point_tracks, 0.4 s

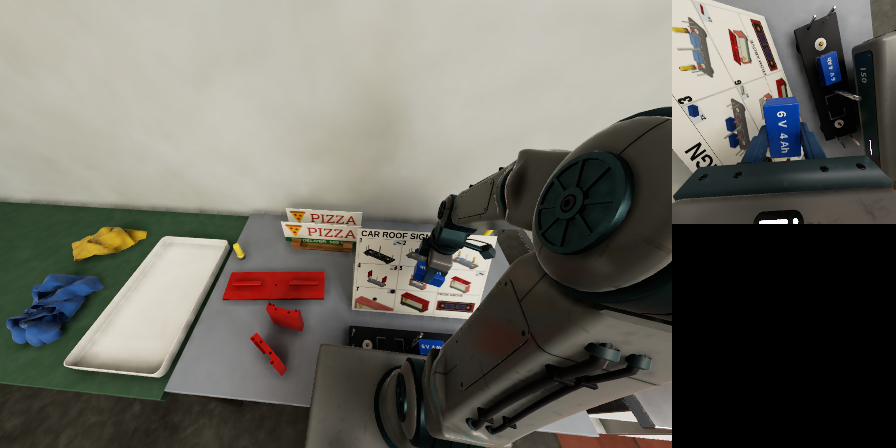R 253 131 619, -1 68 73, -35 69 -64, 41. Base. Camera 782, 0 -69 -73
0: (441.9, 243.8, 0.531)
1: (427.4, 261.5, 0.639)
2: (425.5, 279.8, 0.600)
base: (0.000, 0.000, 0.000)

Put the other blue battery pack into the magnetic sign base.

0: (441.8, 243.5, 0.531)
1: (427.2, 262.7, 0.635)
2: (425.5, 277.9, 0.602)
base: (-0.046, -0.002, 0.080)
